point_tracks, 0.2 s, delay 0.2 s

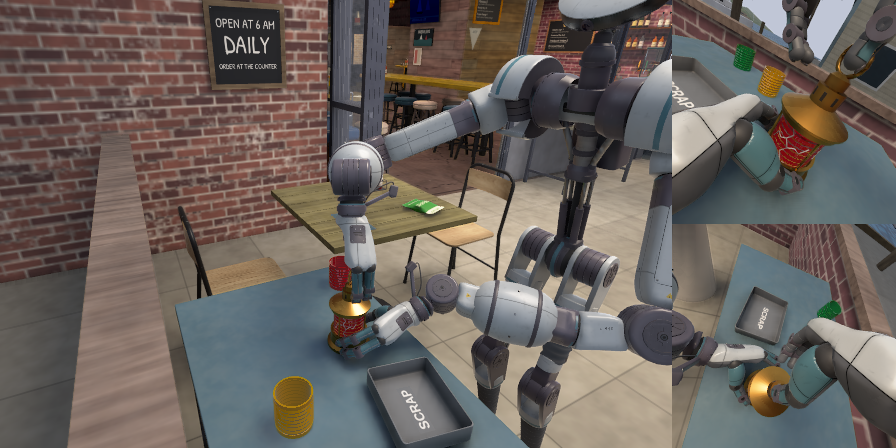R 53 139 925, -4 75 66, 6 66 -75, 43, tips 23 27 153, 34 91 155, 10 91 154. L 42 283 1011, -78 37 50, 38 -36 85, 87, tips 25 -5 153, 35 -110 154, 11 -114 154. Camera 694, 2 -91 -41
0: (361.9, 245.8, 0.846)
1: (356.2, 272.2, 0.948)
2: (358.9, 293.0, 0.901)
3: (0.023, 0.027, 0.153)
4: (0.034, 0.091, 0.155)
5: (0.010, 0.091, 0.154)
10: (391.3, 321.9, 0.951)
11: (358.2, 321.1, 1.056)
12: (343.8, 346.1, 0.965)
13: (0.025, -0.005, 0.153)
14: (0.035, -0.110, 0.154)
15: (0.011, -0.114, 0.154)

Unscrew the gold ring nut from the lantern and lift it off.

0: (347.3, 246.3, 0.844)
1: (342.7, 272.2, 0.948)
2: (345.6, 294.1, 0.898)
3: (0.022, 0.024, 0.154)
4: (0.034, 0.090, 0.155)
5: (0.009, 0.091, 0.154)
10: (390.6, 324.7, 0.953)
11: (357.0, 325.0, 1.053)
12: (344.7, 347.3, 0.975)
13: (0.023, -0.041, 0.150)
14: (0.033, -0.090, 0.153)
15: (0.009, -0.096, 0.153)
